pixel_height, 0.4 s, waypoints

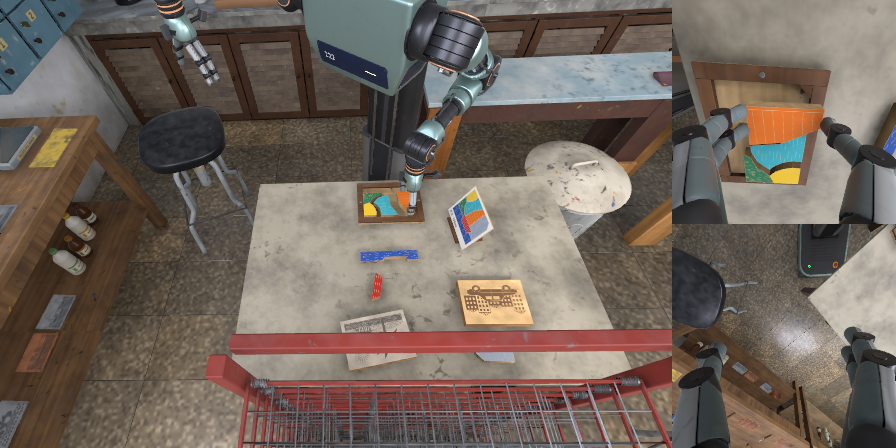R -417 540 901, 0 100 0, 77 0 -64, 126, tips 0 -75 146, 12 74 147, -12 74 147. L 195 908 702, -1 100 0, 1 0 -100, 79, tips 0 49 146, 12 -47 147, -12 -47 147. Base. Camera 968, -4 83 56, 100 5 0

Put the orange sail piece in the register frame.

R194068425500500499500 L405198061500501500485t500491500i500507500m500507500 B500486498
